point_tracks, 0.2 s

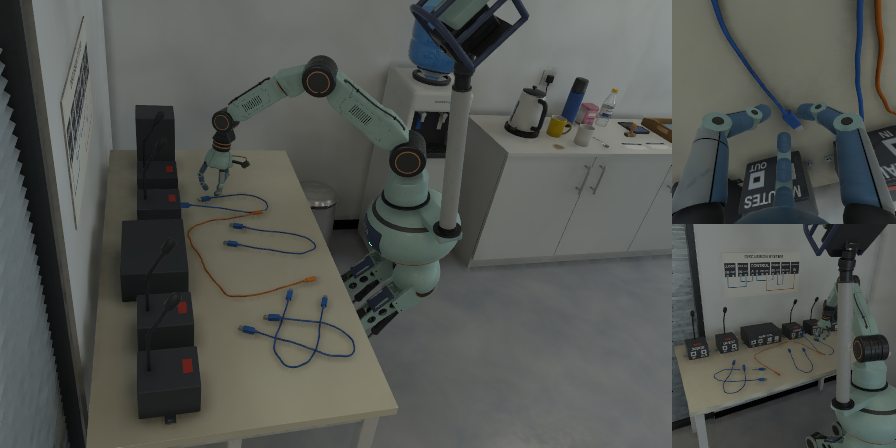R -418 -122 1977, -25 85 46, -50 29 -82, 36, tips 0 -26 146, 23 13 147, -22 13 147. Base. Camera 1821, 14 -83 -54
0: (218.7, 155.6, 1.922)
1: (218.4, 185.4, 2.000)
2: (207.5, 189.3, 1.954)
3: (0.000, -0.026, 0.146)
4: (0.023, 0.013, 0.147)
5: (-0.022, 0.013, 0.147)
base: (0.000, 0.000, 0.000)

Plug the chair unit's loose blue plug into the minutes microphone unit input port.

0: (215.3, 157.0, 1.920)
1: (214.9, 186.9, 1.996)
2: (205.4, 190.4, 1.957)
3: (0.000, -0.021, 0.145)
4: (0.017, 0.010, 0.145)
5: (-0.016, 0.009, 0.145)
base: (0.000, 0.000, 0.001)
